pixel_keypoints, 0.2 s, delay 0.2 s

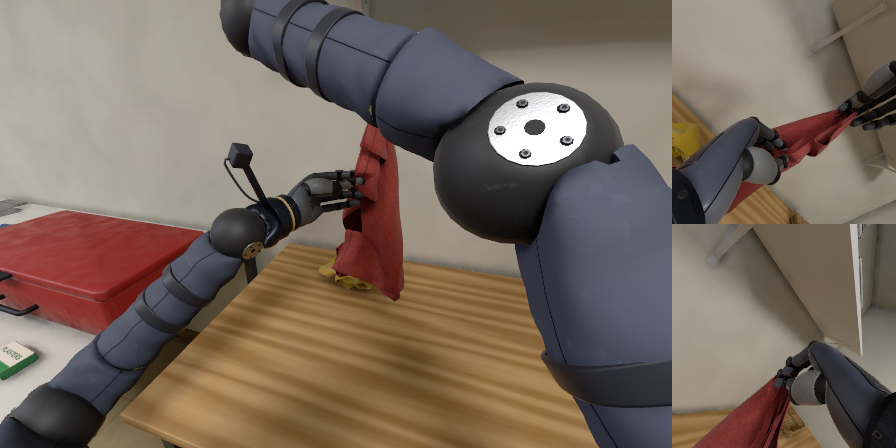R 67 -217 459, 54 51 67, 60 -79 12, 0, tips 13 59 116, 22 45 121, 4 63 128, -13 50 122, -27 53 109. L 42 -76 472, 98 -18 6, 13 41 -90, 0, tips 13 -51 119, 19 -60 125, 3 -59 125, -13 -53 122, -28 -55 110. Base. Head -3 24. Camera 537, 0 -91 -41

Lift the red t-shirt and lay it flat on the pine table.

R505202474535316495540303497t506516490i498490494m501482491r500500500l500501500 L451446494521436495519430495t507475485i500523490m501511495r500500500l500499500 B500500500 E500501
